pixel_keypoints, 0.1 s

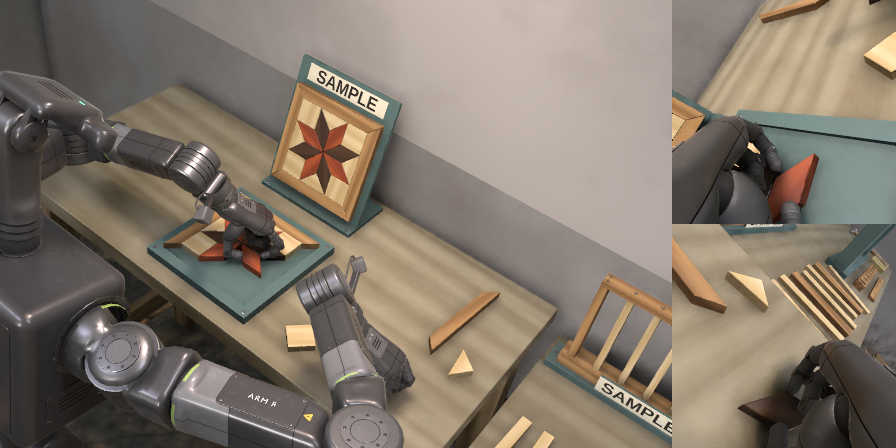R 69 268 1310, -9 71 70, 92 33 -22, 17, tips 17 24 106, 17 70 107, 6 43 73, -10 40 65, -22 39 59. L -158 65 1469, -9 78 61, -99 -1 -13, 19, tips 17 -22 107, 17 -69 108, 7 -44 63, -10 -42 57, -22 -42 51. Base. Camera 1074, 10 -74 -67

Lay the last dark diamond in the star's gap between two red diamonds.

R549671500530730500549741501t500502500i500497500m500500498r500500498l501500498 L418469495404544495427544496t500503500i499495500m500501506r500501504l501501503 B500500500
